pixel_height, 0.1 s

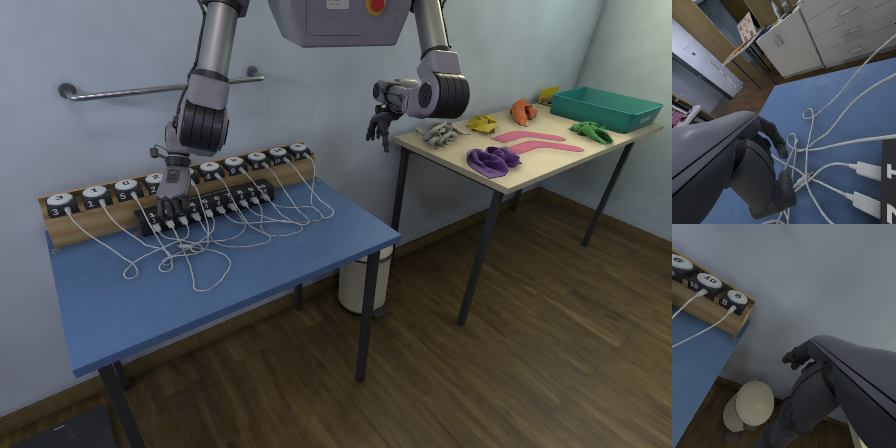R 165 490 1299, 0 100 0, -38 0 92, 96, tips 15 -12 123, 26 105 124, 5 106 125, -16 106 122, -40 102 103. L -425 594 949, 5 100 4, 8 -4 100, 6, tips 15 -31 108, 22 -61 110, 5 -43 73, -11 -40 65, -27 -38 60. Base. Camera 695, 2 54 84, 100 -4 0

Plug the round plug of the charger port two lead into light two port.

R377142205500500500500 L185228067501495502499t500500500i500500500m500500501r500500501l500500500 B500500500
